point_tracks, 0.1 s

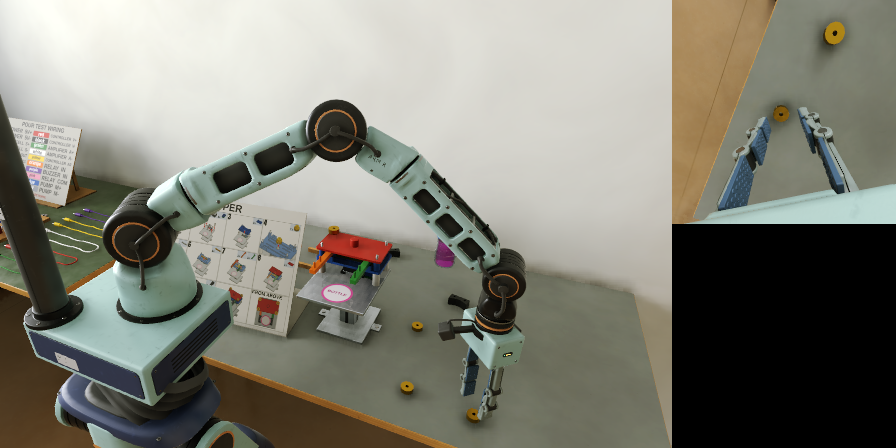R 269 329 858, -1 88 47, -30 -45 84, 46. Base. Camera 743, 0 -89 -46
0: (486.7, 348.5, 0.802)
1: (486.3, 409.7, 0.831)
2: (466.7, 383.0, 0.886)
base: (0.000, 0.000, 0.000)

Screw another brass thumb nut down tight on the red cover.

0: (486.3, 352.4, 0.804)
1: (485.9, 413.3, 0.833)
2: (466.4, 386.5, 0.888)
